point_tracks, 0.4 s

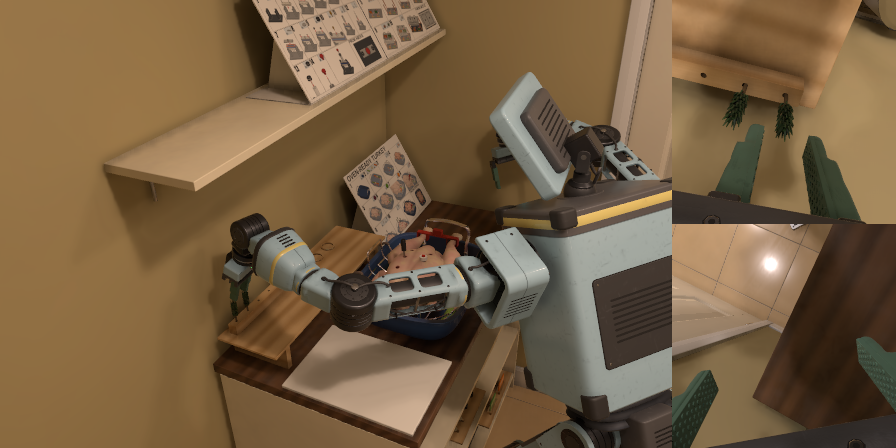R 592 -144 1945, 25 93 27, -96 27 -2, 110. L -248 172 1509, -22 75 63, -48 48 -74, 32. Base. Camera 1097, -7 -87 -49
0: (508.3, 144.2, 1.912)
1: (533.4, 174.1, 1.947)
2: (495.7, 184.6, 1.944)
10: (244.2, 256.8, 1.434)
11: (232.0, 296.0, 1.490)
12: (244.3, 284.5, 1.529)
base: (0.000, 0.000, 0.000)

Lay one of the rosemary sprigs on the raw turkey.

0: (508.2, 144.2, 1.912)
1: (533.3, 174.1, 1.947)
2: (495.6, 184.6, 1.944)
10: (239.7, 270.5, 1.463)
11: (227.8, 308.4, 1.519)
12: (239.9, 296.9, 1.558)
